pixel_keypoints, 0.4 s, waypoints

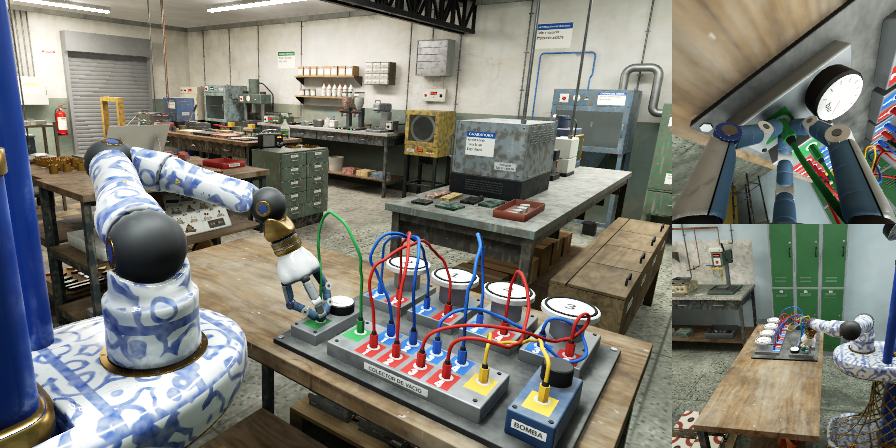R -36 189 1010, 40 90 16, 89 -35 -28, 8, tips 0 -10 142, 10 10 144, -10 7 144. Base. Camera 1363, 3 -96 -26

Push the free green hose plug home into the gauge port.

R459549497473629498488622497t500497500i501500499m498501500 B500500500
